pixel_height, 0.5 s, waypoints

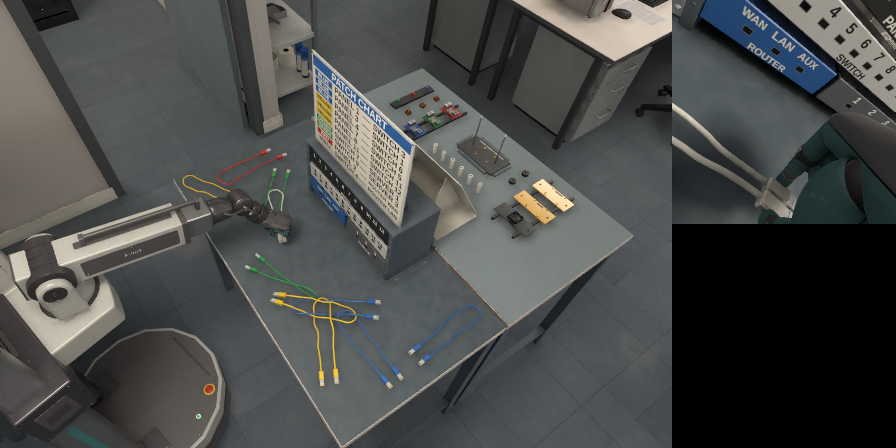R -184 1346 954, 1 100 -7, 97 1 24, 6, tips 16 28 121, 16 65 122, 7 33 70, -8 29 64, -17 31 57. Base. Camera 1400, 0 80 59, 100 0 0

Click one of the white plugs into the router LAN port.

R274223153501462500494t502519493i503482495m500499500r500500499l501500501 B500500500
